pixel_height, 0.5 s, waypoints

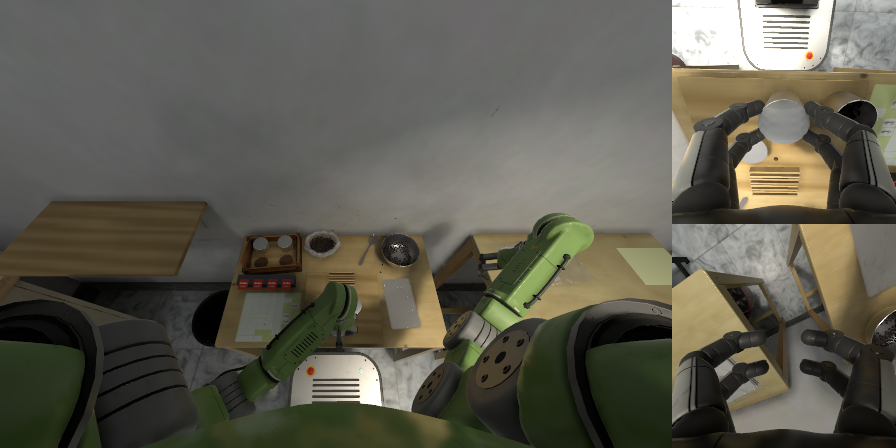R 492 666 265, 0 100 0, -90 0 43, 34, tips 18 -25 131, 18 25 131, -18 25 130, -18 -25 130. L 6 792 145, 0 100 -5, -100 0 1, 42, tips 19 29 146, 18 -29 146, -18 -29 146, -18 29 146. Base. Head 0 55. Camera 855, 0 82 57, 100 0 0

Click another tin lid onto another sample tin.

R493276189500500500501i500500500m500500500r500500500 L337326060505500500485t499479493i501532488m501531489r501468488
